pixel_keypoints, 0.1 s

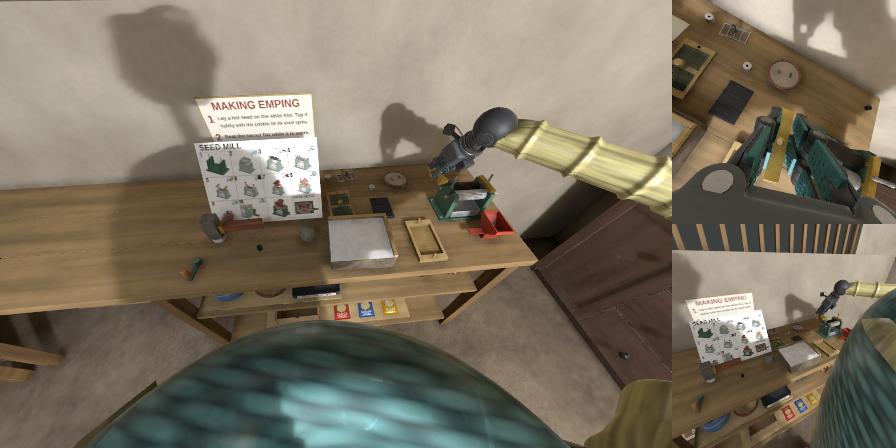R 342 -188 748, -11 15 98, 96 -25 15, 17. Camera 676, 0 -64 -77

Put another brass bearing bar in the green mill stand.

R638385507611410510616409505
